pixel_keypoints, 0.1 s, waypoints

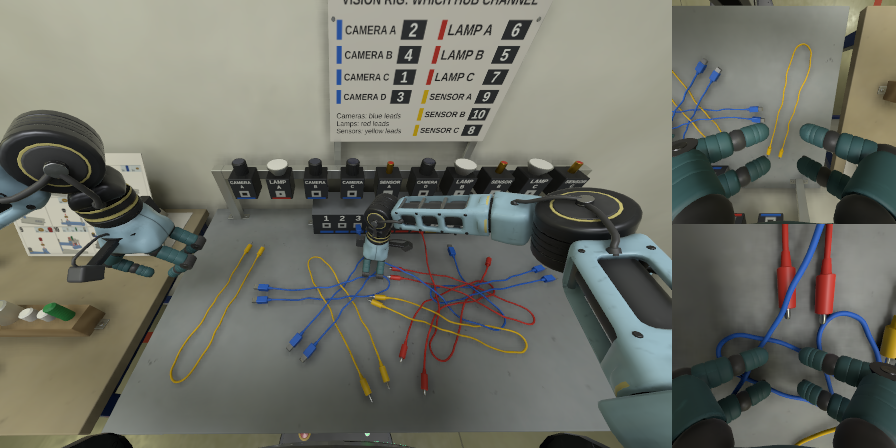R 108 125 671, 1 69 72, -17 71 -68, 25, tips 19 -21 109, 19 20 109, -19 20 109, -19 -21 109. L -286 77 392, 0 69 73, -100 0 0, 25, tips 19 21 109, 19 -21 109, -19 -21 109, -19 21 109. Base. Head 0 47. Camera 575, 0 -68 -73

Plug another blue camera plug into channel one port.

R559528488551558486551573495t500500500i500500500m500501500r500500500 L290493497325564498347564498t500500500i500500500m500500500r500500499 B500500501 E501500
